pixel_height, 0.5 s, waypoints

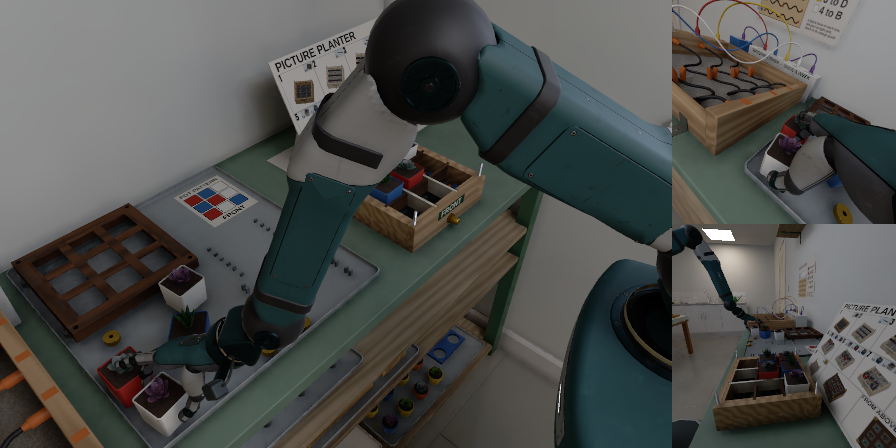R -230 672 402, -23 93 -27, -85 -7 52, 83, tips 15 30 124, 27 143 97, 4 112 125. Base. Camera 730, -1 65 76, 100 1 0

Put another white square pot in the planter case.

R174405058500500500475t501513498i500500500m500493501 B500500500
